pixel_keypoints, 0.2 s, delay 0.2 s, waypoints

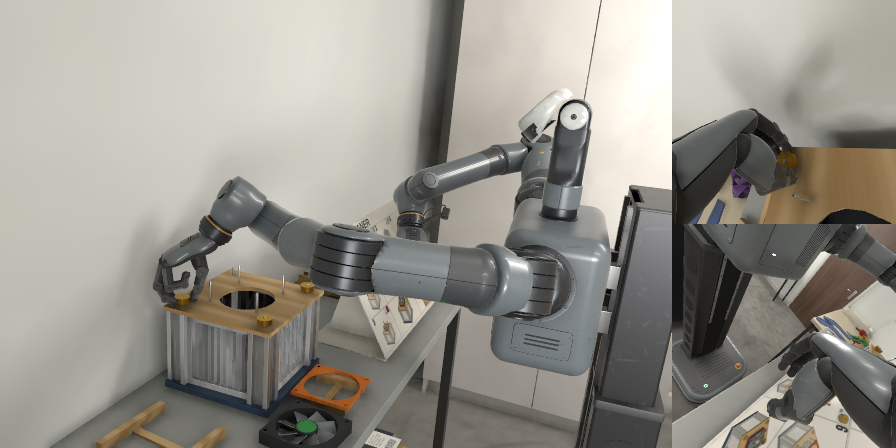R 186 144 1493, -6 95 29, -1 29 -96, 44, tips 17 16 123, 26 77 124, 6 77 124, -13 40 66. L -295 137 1220, -6 96 29, 97 -1 23, 22, tips 17 -27 123, 25 -66 125, 6 -64 124, -13 -40 64. Base. Camera 697, 6 -95 -29

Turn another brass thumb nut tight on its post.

R583518500576581503579599498t499500500i500501500m500500500r500500499 L347515500354605495340602506t501490498i499506499m500506498r500500497 B500500499
